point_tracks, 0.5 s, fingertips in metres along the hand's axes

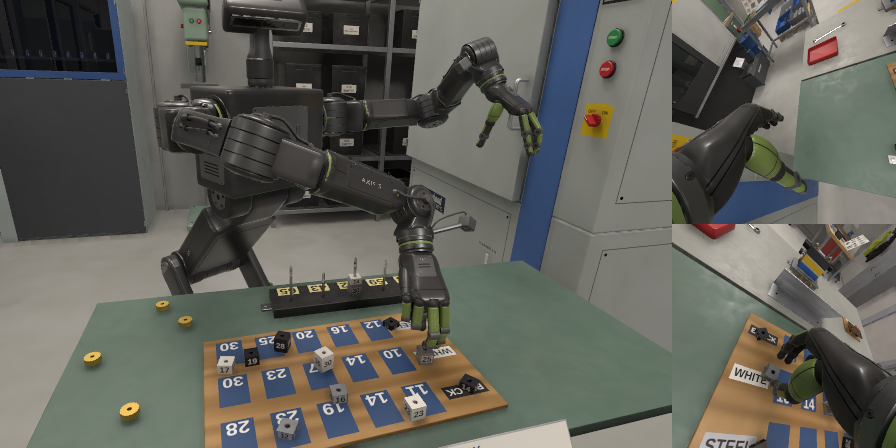R 157 187 712, -3 94 34, 11 34 -93, 35, tips 15 22 124, 24 72 125, 6 72 125, -10 40 66, -21 39 59. L 387 -178 945, -4 94 34, -72 -26 65, 96, tips 15 12 123, 21 -106 124, 4 -106 125, -13 -107 122, -28 -104 102. Base. Camera 480, 3 -94 -34
0: (433.7, 268.8, 0.672)
1: (421.0, 322.7, 0.738)
2: (431.1, 341.2, 0.687)
3 thumb: (0.015, 0.022, 0.124)
4 index: (0.024, 0.072, 0.125)
5 middle: (0.006, 0.072, 0.125)
6 ring: (-0.010, 0.040, 0.066)
7 little: (-0.021, 0.039, 0.059)
10: (513.6, 90.2, 0.905)
11: (480.1, 141.8, 0.983)
12: (529.9, 148.8, 0.908)
13 thumb: (0.015, 0.012, 0.123)
14 index: (0.021, -0.106, 0.124)
15 middle: (0.004, -0.106, 0.125)
16 ring: (-0.013, -0.107, 0.122)
17 little: (-0.028, -0.104, 0.102)
base: (0.000, 0.000, 0.000)

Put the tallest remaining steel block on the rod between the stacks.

0: (434.0, 273.3, 0.674)
1: (421.5, 326.6, 0.740)
2: (431.7, 345.4, 0.689)
3 thumb: (0.015, 0.021, 0.124)
4 index: (0.024, 0.071, 0.125)
5 middle: (0.006, 0.071, 0.125)
10: (513.5, 90.2, 0.905)
11: (480.0, 141.8, 0.983)
12: (529.8, 148.8, 0.908)
